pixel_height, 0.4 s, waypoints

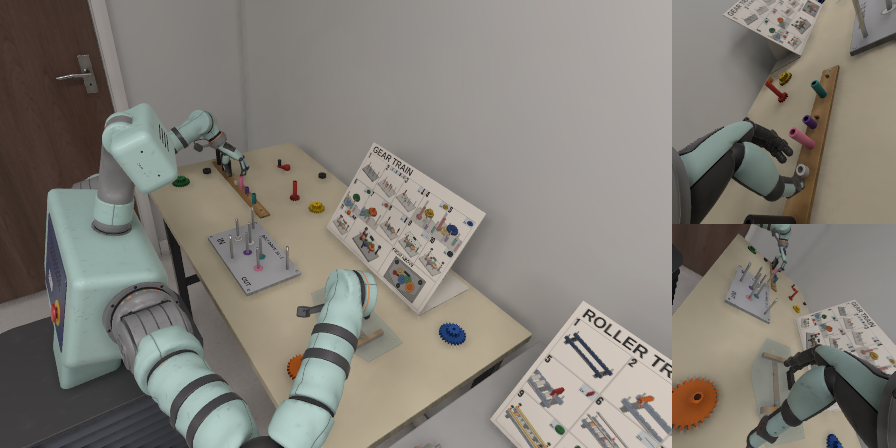R 48 679 600, 0 100 0, 2 0 100, 81, tips 13 -10 103, 18 89 104, 3 90 105. L -296 761 1306, 0 100 0, -100 0 3, 27, tips 13 -19 104, 20 -59 105, 6 -59 105. Base. Camera 807, 4 59 81, 100 -7 0

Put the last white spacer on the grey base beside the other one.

R335319127501500500500t500500500i500500500m500500500 L235179025500501500488t500495500i500507500m500507500 B500500500
